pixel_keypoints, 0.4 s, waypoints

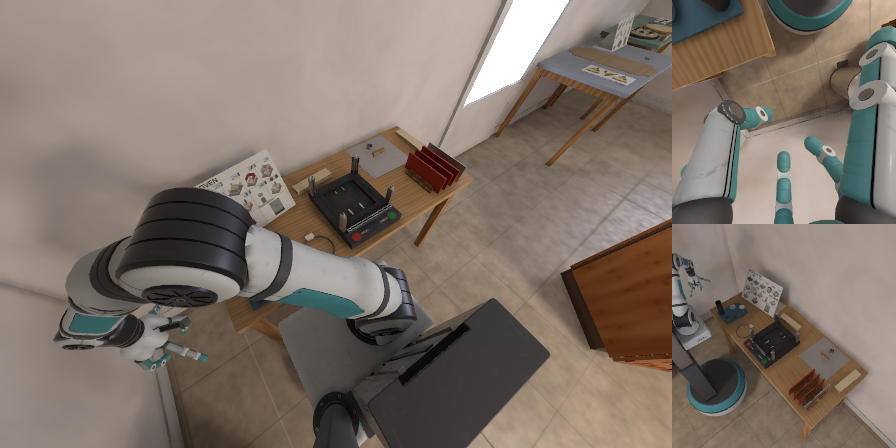R -461 329 628, 0 56 83, -62 65 -44, 54, tips 0 -35 147, 113 -37 129, 21 28 147, -21 28 147, -113 -37 129. Base. Camera 906, 0 -56 -83

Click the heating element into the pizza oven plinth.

R305665499349656502321694496t500500499i500500500m500500500r500500500l500500500 B504488500
